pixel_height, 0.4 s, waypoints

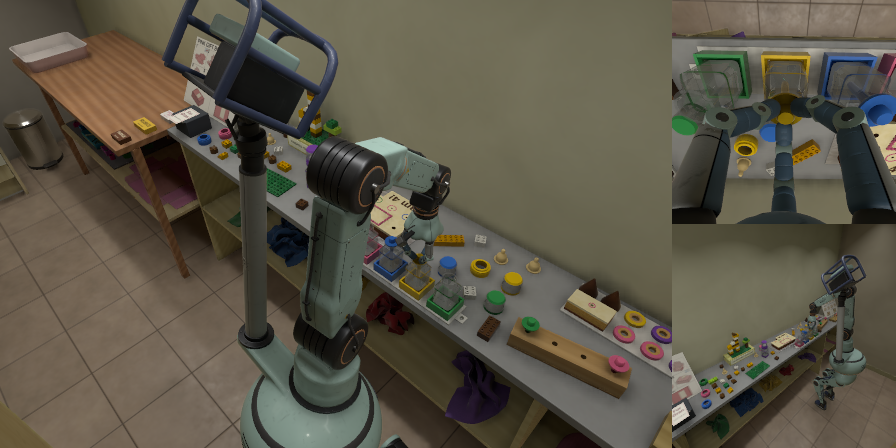R 180 867 825, 0 100 0, -25 0 97, 15, tips 0 -13 146, 14 8 146, -15 9 146. Base. Camera 1001, -3 67 74, 100 5 0

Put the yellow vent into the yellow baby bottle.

R420252146500500500527t500484500i511506500m489506500 B500500500
